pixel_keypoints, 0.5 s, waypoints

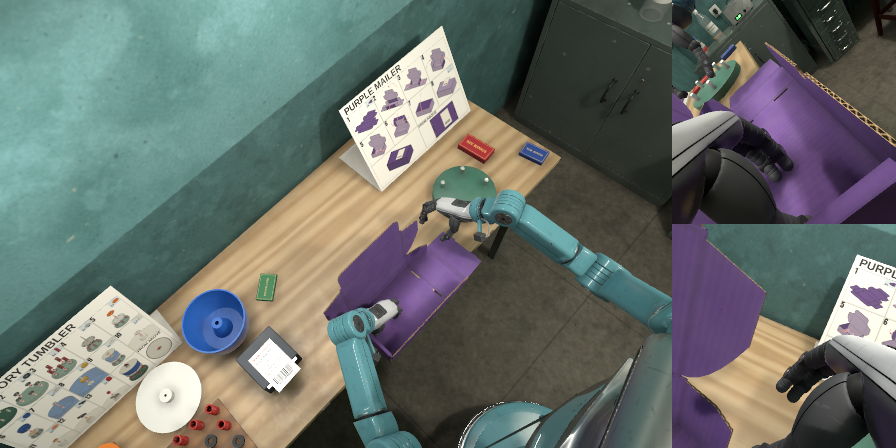R 266 12 1284, -30 58 76, -69 -68 24, 55, tips 15 12 125, 21 82 125, 4 82 125. L 132 264 1259, 13 46 88, -69 68 -25, 47, tips 15 -16 124, 21 -78 125, 4 -77 125. Base. Camera 2067, -11 -45 -89

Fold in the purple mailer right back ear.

R617478534606531531586504531t500500500i500500500m500500500 L547628510539663508557634510t497498501i499502500m500493502 B500500500
